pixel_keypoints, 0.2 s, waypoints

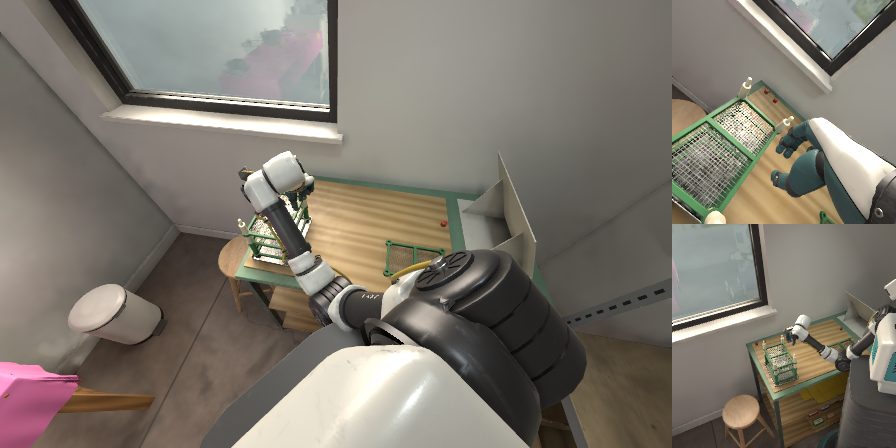R -122 -68 701, -3 64 77, 6 -77 64, 25, tips 15 27 125, 24 66 125, 7 67 126, -10 40 66, -21 39 59. Base. Head -40 52. Camera 754, 0 -62 -78

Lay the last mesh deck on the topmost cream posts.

R482432543482482544485470533t500500500i500500500m500500500r500500499l501500499 B500500500 E503500
